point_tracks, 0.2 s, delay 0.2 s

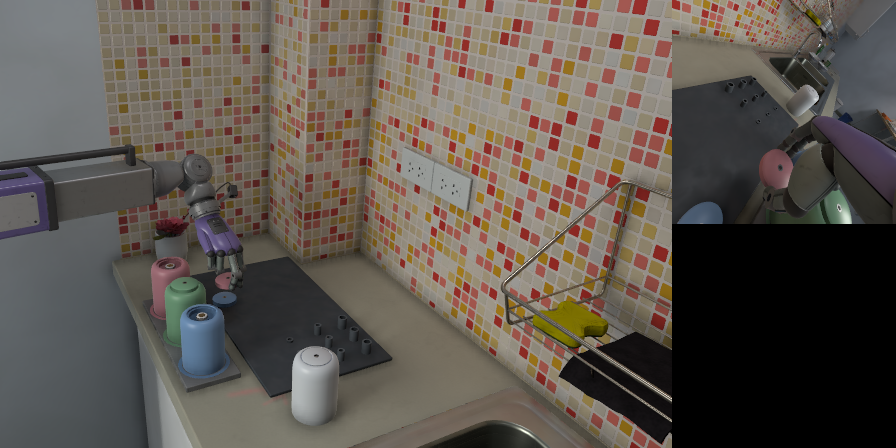R -225 112 1289, -4 92 40, 63 34 -70, 48, tips 15 14 122, 24 77 123, 6 76 123, -8 28 66, -16 31 57. Base. Camera 746, 5 -92 -40
0: (226.0, 224.1, 1.241)
1: (219.5, 270.1, 1.313)
2: (235.9, 283.0, 1.266)
3: (0.015, 0.014, 0.122)
4: (0.024, 0.077, 0.123)
5: (0.006, 0.076, 0.123)
6: (-0.008, 0.028, 0.066)
7: (-0.016, 0.031, 0.057)
base: (0.000, 0.000, 0.000)

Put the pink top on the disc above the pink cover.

0: (183.0, 193.0, 1.244)
1: (180.2, 242.0, 1.311)
2: (191.9, 251.1, 1.274)
3: (0.015, 0.027, 0.120)
4: (0.023, 0.070, 0.122)
5: (0.006, 0.069, 0.121)
6: (-0.008, 0.028, 0.064)
